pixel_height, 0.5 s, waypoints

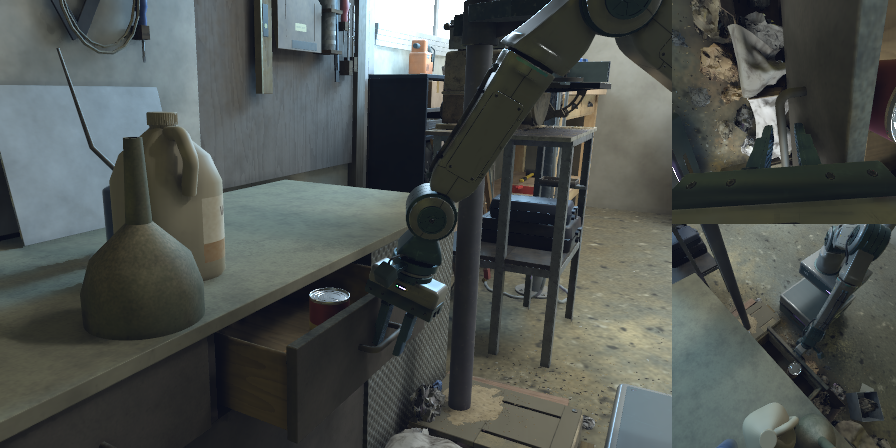R 87 382 807, -22 97 13, -83 -26 49, 25. Camera 434, 0 23 97, 100 -1 0

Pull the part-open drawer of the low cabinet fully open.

R388340053500500500475
